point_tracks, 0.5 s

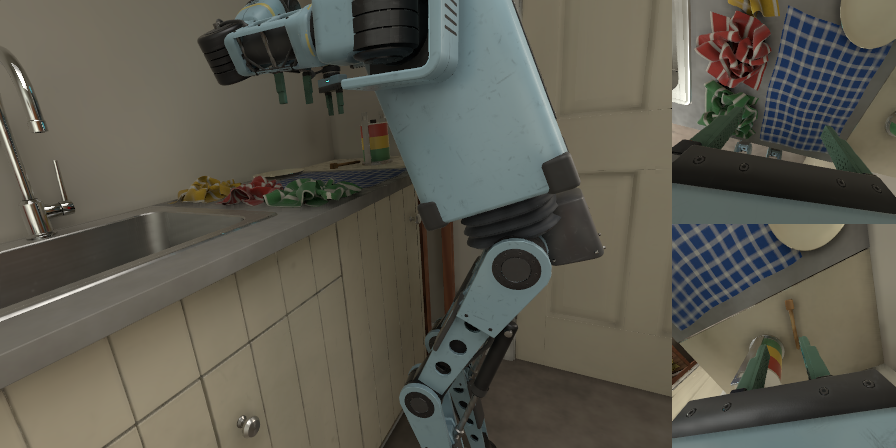R 0 -421 1310, 13 96 26, -69 -10 72, 43. L -107 -341 956, 12 96 26, 50 -28 82, 110. Base. Camera 1064, -12 -96 -26
0: (330.8, 76.3, 1.279)
1: (340.8, 109.4, 1.288)
2: (329.3, 111.6, 1.333)
10: (289.2, 50.6, 0.925)
11: (309.1, 98.5, 1.010)
12: (281.0, 98.1, 0.903)
base: (0.000, 0.000, 0.000)

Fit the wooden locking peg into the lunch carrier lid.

0: (324.8, 95.5, 1.293)
1: (334.7, 128.2, 1.301)
2: (323.2, 129.6, 1.349)
10: (289.2, 50.9, 0.925)
11: (309.1, 98.7, 1.010)
12: (281.0, 98.4, 0.903)
